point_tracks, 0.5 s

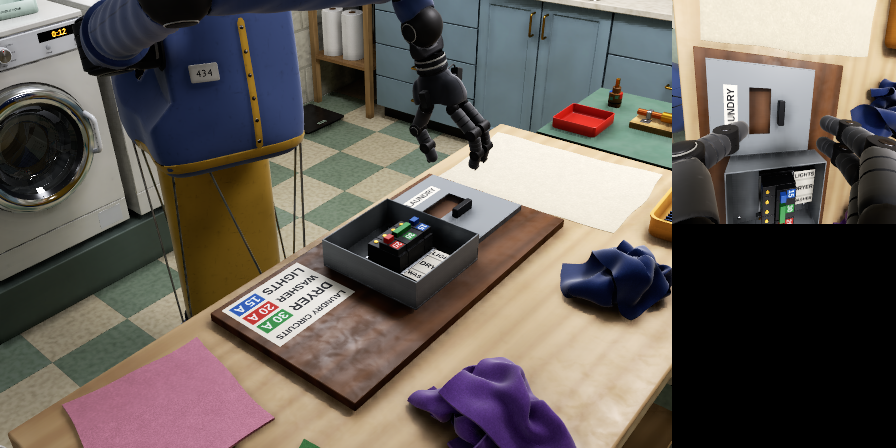R 236 -139 1425, 29 85 43, 70 11 -70, 89, tips 0 -57 176, 15 55 178, -15 55 178. Base. Camera 808, -5 -85 -53
0: (438.9, 97.7, 1.374)
1: (431.0, 152.3, 1.464)
2: (475.8, 154.7, 1.387)
3: (0.000, -0.057, 0.176)
4: (0.015, 0.055, 0.178)
5: (-0.015, 0.055, 0.178)
base: (0.000, 0.000, 0.000)

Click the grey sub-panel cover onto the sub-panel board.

0: (465.1, 125.7, 1.378)
1: (447.8, 174.1, 1.465)
2: (476.3, 184.5, 1.426)
3: (0.000, -0.035, 0.176)
4: (0.015, 0.033, 0.178)
5: (-0.015, 0.033, 0.178)
